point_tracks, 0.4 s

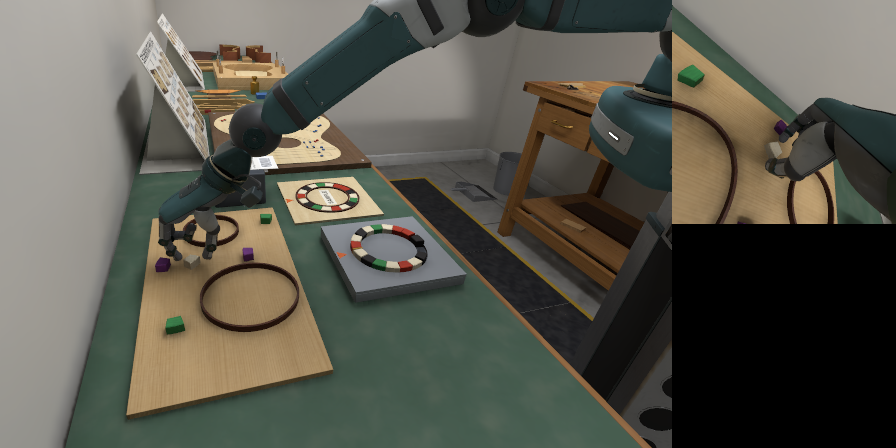R -239 48 665, -7 83 55, -98 4 -17, 18, tips 15 24 124, 15 70 125, 7 43 74. Base. Camera 429, 6 -86 -51
0: (180.2, 188.7, 0.598)
1: (202.7, 251.5, 0.668)
2: (178.9, 252.6, 0.662)
3: (0.015, 0.024, 0.124)
4: (0.015, 0.070, 0.125)
5: (0.007, 0.043, 0.074)
base: (0.000, 0.000, 0.000)

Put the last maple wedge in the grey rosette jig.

0: (180.8, 191.4, 0.601)
1: (200.4, 253.8, 0.670)
2: (181.6, 254.7, 0.665)
3: (0.015, 0.030, 0.124)
4: (0.015, 0.066, 0.125)
